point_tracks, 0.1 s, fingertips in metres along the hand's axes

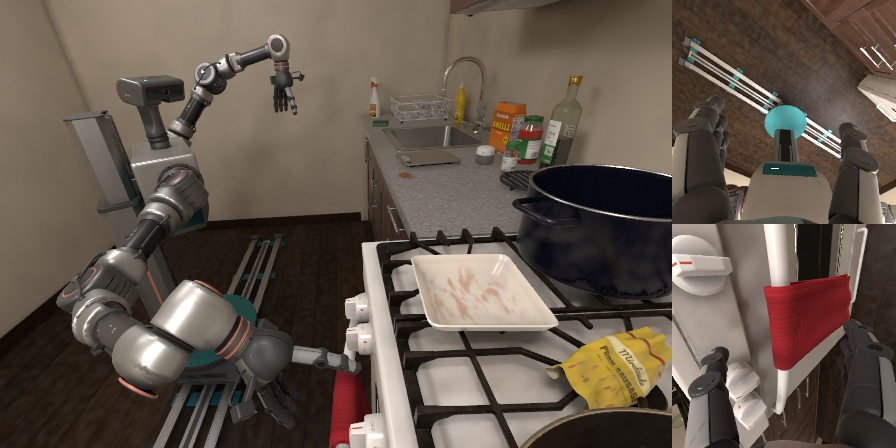R -29 266 492, 72 62 32, -69 63 35, 126, tips 0 -76 145, 23 74 147, 0 74 147, -23 73 147. L -205 -485 1280, 7 88 47, 51 37 -77, 126, tips 0 76 145, 23 -74 147, 0 -74 147, -23 -74 147. Base. Camera 1282, -7 -88 -47
0: (257.7, 351.2, 0.454)
1: (348.7, 365.8, 0.467)
2: (288.4, 405.7, 0.518)
3 thumb: (0.000, -0.076, 0.145)
4 index: (0.023, 0.074, 0.147)
5 middle: (0.000, 0.074, 0.147)
6 ring: (-0.023, 0.073, 0.147)
10: (282.3, 77.0, 1.224)
11: (293.5, 109.8, 1.223)
12: (280.1, 107.1, 1.336)
13 thumb: (0.000, 0.076, 0.145)
14 index: (0.023, -0.074, 0.147)
15 middle: (0.000, -0.074, 0.147)
16 ring: (-0.023, -0.074, 0.147)
base: (0.000, 0.000, 0.000)

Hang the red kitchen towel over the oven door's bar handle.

0: (229.9, 340.0, 0.448)
1: (322.9, 355.0, 0.460)
2: (264.6, 396.5, 0.511)
4 index: (0.023, 0.075, 0.146)
5 middle: (0.000, 0.074, 0.146)
6 ring: (-0.023, 0.074, 0.147)
10: (282.2, 77.0, 1.224)
11: (293.5, 109.8, 1.223)
12: (280.0, 107.1, 1.336)
